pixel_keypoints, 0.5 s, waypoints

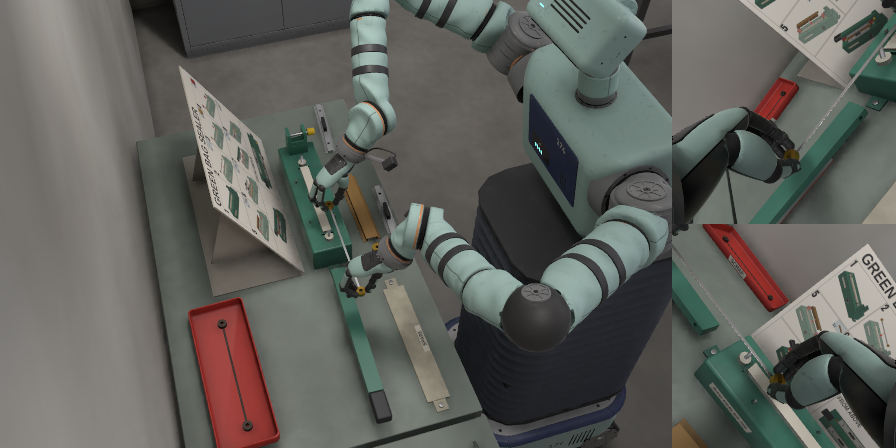R -8 -43 1512, 3 64 76, -90 35 -26, 12, tips 12 31 104, 18 55 105, 3 57 105. L 51 119 1373, 3 64 77, 99 -10 5, 12, tips 12 -32 104, 18 -56 106, 3 -56 105. Base. Camera 1245, -3 -64 -76

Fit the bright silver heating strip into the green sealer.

R493404501499463500491468502t499504499i500497499m500498499 L527533501532592500521593501t501493498i500506499m500501499 B492371498
